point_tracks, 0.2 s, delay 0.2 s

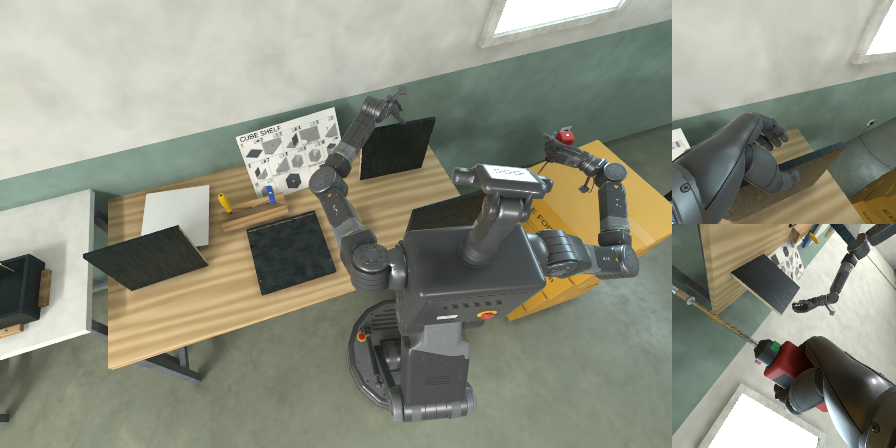R 774 -303 1264, -8 -85 52, -100 9 -1, 0, tips 15 34 121, 21 53 123, 5 41 116, -11 49 120, -28 100 104. L 243 -408 1324, 65 30 70, 17 85 -51, 46, tips 15 -16 124, 21 -78 125, 4 -78 125, -12 -78 122, -28 -80 110. Base. Camera 2033, -2 -51 -86
0: (565.4, 164.1, 1.202)
1: (554.1, 138.2, 1.264)
2: (548.5, 138.8, 1.264)
3: (0.015, 0.034, 0.121)
4: (0.021, 0.053, 0.123)
5: (0.005, 0.041, 0.116)
6: (-0.011, 0.049, 0.120)
7: (-0.028, 0.100, 0.104)
10: (382.3, 96.7, 1.239)
11: (402.3, 120.5, 1.307)
12: (397.7, 108.2, 1.340)
13: (0.015, -0.016, 0.124)
14: (0.021, -0.078, 0.125)
15: (0.004, -0.078, 0.125)
16: (-0.012, -0.078, 0.122)
17: (-0.028, -0.080, 0.110)
base: (0.000, 0.000, 0.000)

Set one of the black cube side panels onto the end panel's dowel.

0: (565.6, 164.0, 1.201)
1: (554.1, 138.2, 1.263)
2: (548.6, 138.7, 1.263)
3: (0.017, 0.065, 0.107)
4: (0.019, 0.030, 0.112)
5: (0.005, 0.037, 0.114)
6: (-0.011, 0.045, 0.118)
10: (381.4, 104.5, 1.267)
11: (400.8, 126.7, 1.336)
12: (396.7, 115.7, 1.367)
13: (0.015, -0.021, 0.124)
14: (0.021, -0.075, 0.125)
15: (0.004, -0.076, 0.125)
16: (-0.012, -0.075, 0.122)
17: (-0.028, -0.078, 0.109)
